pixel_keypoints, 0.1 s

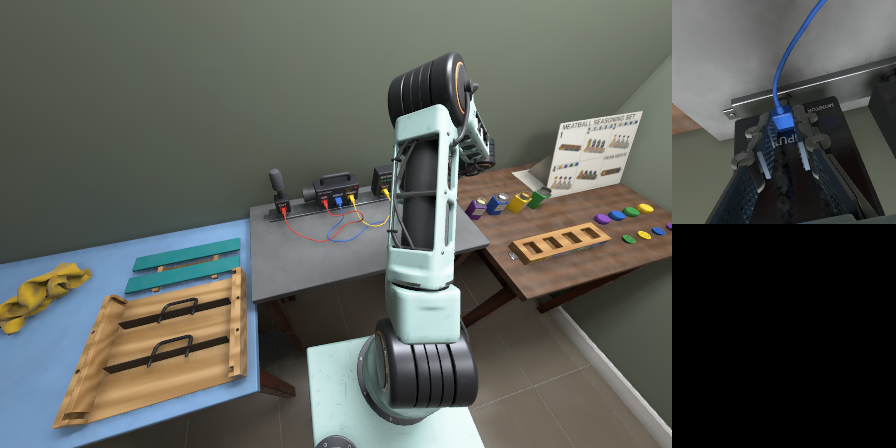R 332 -150 853, -14 10 99, -97 20 -15, 20. Camera 640, 0 -64 -77

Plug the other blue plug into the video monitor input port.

R605425497588439495584441499
